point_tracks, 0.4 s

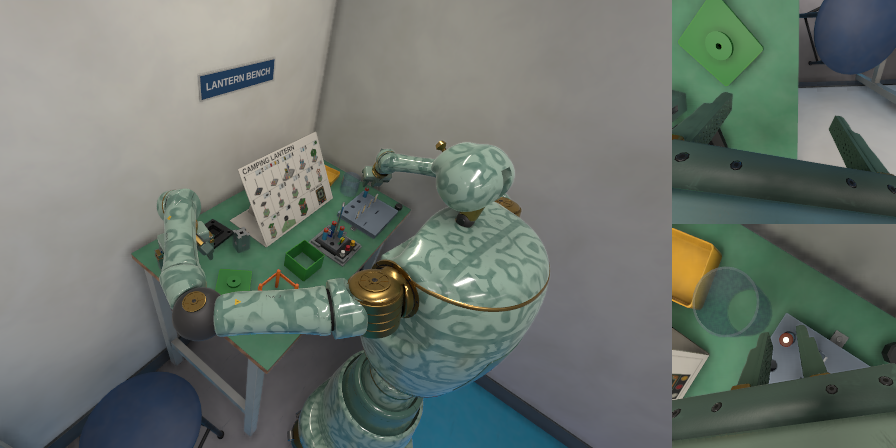R 140 -171 1457, -26 30 92, 97 2 26, 28. L -400 107 921, -20 71 68, -75 34 -57, 110. Base. Camera 923, 20 -71 -67
0: (378.2, 170.8, 1.347)
1: (362.5, 182.9, 1.451)
2: (373.0, 183.4, 1.463)
10: (182.6, 232.0, 0.839)
11: (162.3, 272.6, 0.884)
12: (210.3, 253.2, 0.958)
base: (0.000, 0.000, 0.000)

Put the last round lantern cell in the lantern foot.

0: (377.5, 173.1, 1.353)
1: (361.8, 184.9, 1.457)
2: (372.3, 185.5, 1.470)
